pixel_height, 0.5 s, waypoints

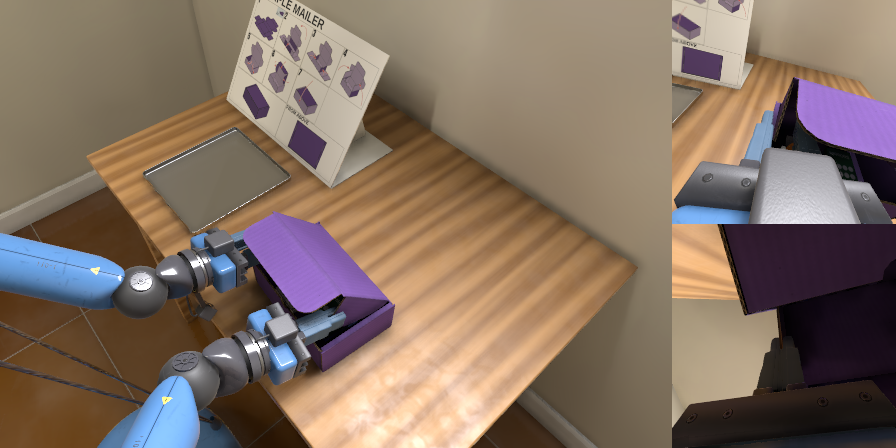R -5 651 357, 82 23 53, -53 -5 85, 2. L -113 651 507, 76 23 61, 64 -6 -77, 28. Base. Camera 774, 0 77 64, 100 0 0

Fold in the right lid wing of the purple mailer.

R333318123500500500499 L257242129499499500500 B500500500
